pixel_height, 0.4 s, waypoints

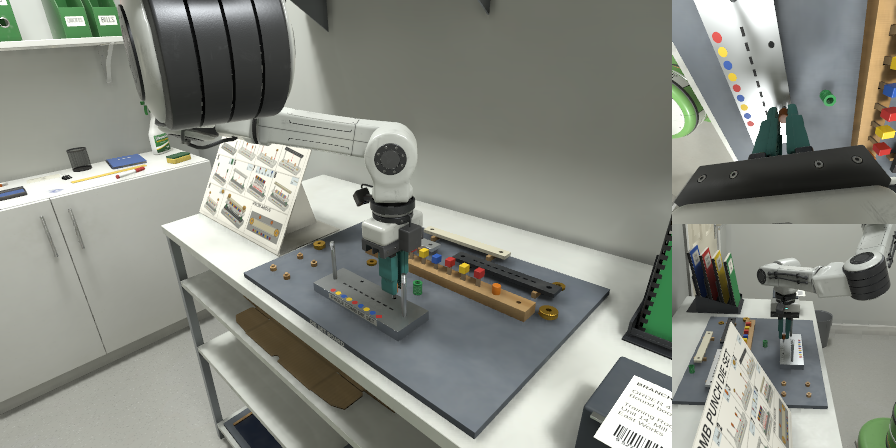R 71 380 609, 0 100 0, 76 0 65, 12. Base. Camera 443, -3 40 92, 100 7 0

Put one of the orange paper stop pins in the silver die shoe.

R393287053500500500488 B500500500
